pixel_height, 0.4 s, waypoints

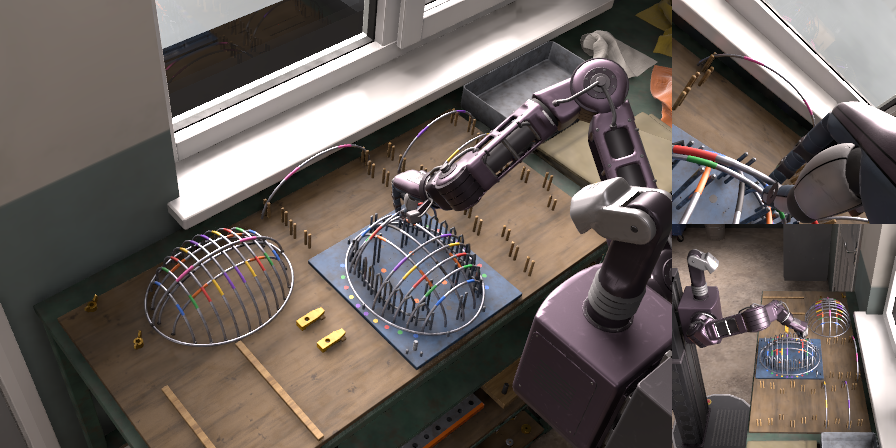R 152 1116 1082, -8 99 13, -53 -15 83, 0, tips 12 33 104, 14 45 106, 6 37 56, -8 34 50, -18 34 46. Base. Camera 1269, 2 73 68, 100 -3 0

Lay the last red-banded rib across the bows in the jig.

R401218127t501508498i501493497m500500500r500500500l500500500 B500500500
